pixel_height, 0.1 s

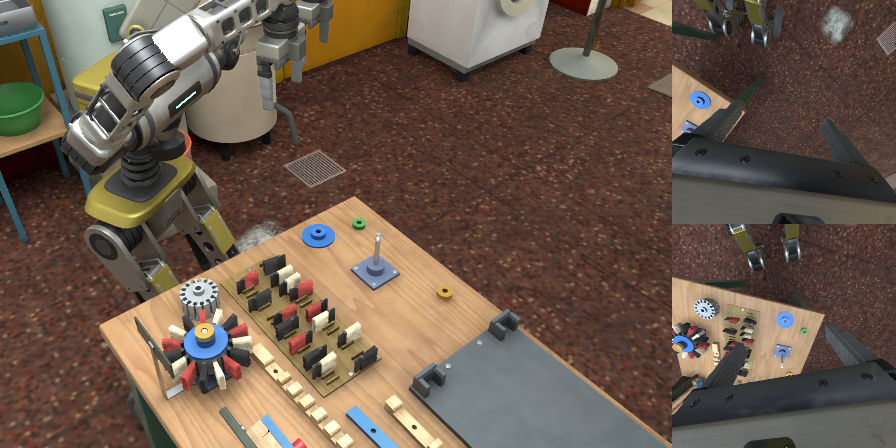R -89 659 1128, 0 100 0, 41 0 91, 110. L -37 715 1418, 0 100 0, 41 0 91, 110. Base. Camera 1010, 2 67 74, 100 -2 0

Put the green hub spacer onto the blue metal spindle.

R282089351 L312046296500500500500 B545497432
